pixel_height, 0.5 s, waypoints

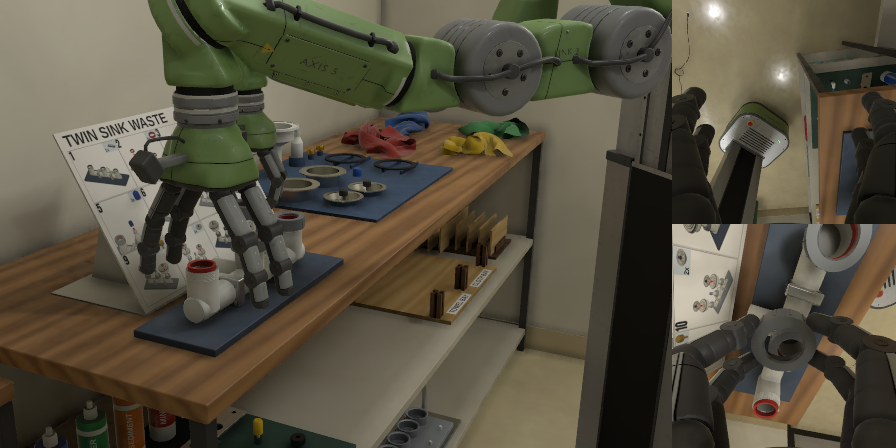R -138 348 1188, 0 100 1, 99 0 -12, 38, tips 18 -27 146, 18 27 146, -18 28 146, -18 -29 146. L -120 280 716, 0 100 0, -82 0 57, 126, tips 18 74 147, 18 -74 147, -18 -74 147, -18 74 147. Base. Camera 492, 0 31 95, 100 0 0

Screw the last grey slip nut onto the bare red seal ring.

R216224141499461500485t500510497i500484496m500484496r500516496 L213271212 B500500500
